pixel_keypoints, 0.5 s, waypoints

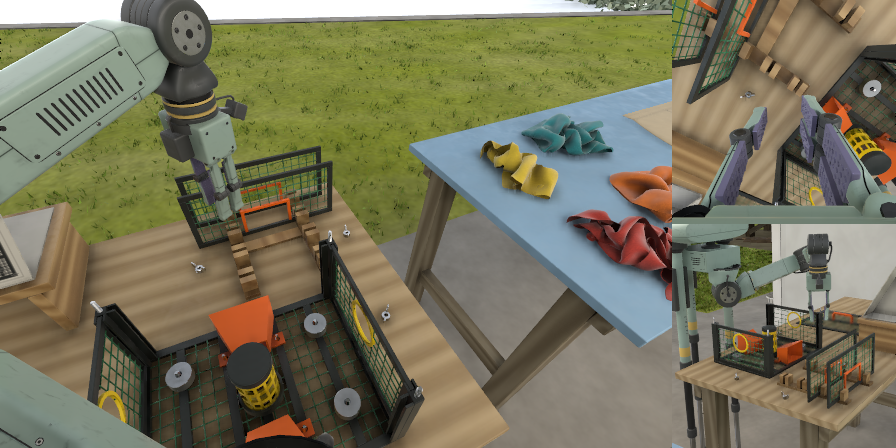R -192 -41 527, -2 72 70, 84 39 -37, 36. Base. Head -24 44. Camera 550, 0 -72 -69

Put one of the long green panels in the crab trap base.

R408309695416386680423410664 E499500
